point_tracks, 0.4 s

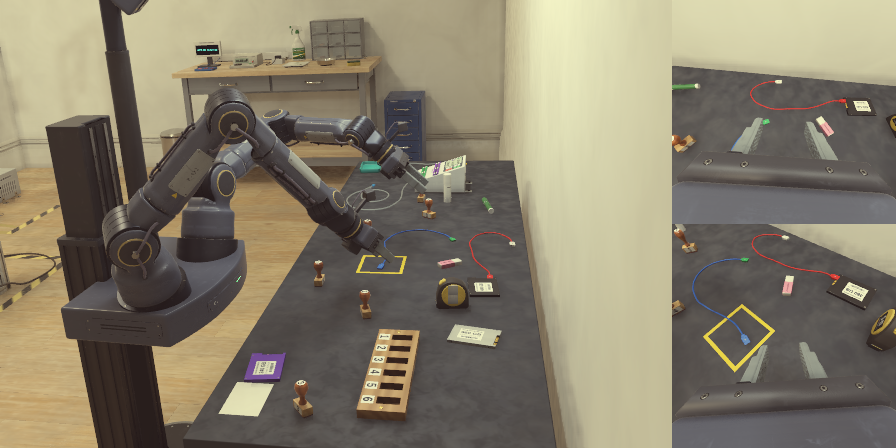R 114 74 1735, 61 52 60, 56 25 -79, 44. L 235 -106 1928, 77 64 7, -19 34 -92, 60. Base. Camera 733, -6 -94 -33
0: (352.1, 228.1, 1.664)
1: (373.7, 249.7, 1.760)
2: (389.6, 257.0, 1.710)
10: (387.7, 155.5, 1.919)
11: (420.2, 188.2, 1.891)
12: (422.6, 179.8, 1.964)
base: (0.000, 0.000, 0.000)

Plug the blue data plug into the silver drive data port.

0: (352.1, 228.0, 1.664)
1: (373.6, 249.7, 1.760)
2: (389.6, 256.9, 1.710)
10: (387.7, 155.6, 1.919)
11: (420.2, 188.2, 1.891)
12: (422.6, 179.8, 1.965)
base: (0.024, -0.062, 0.209)
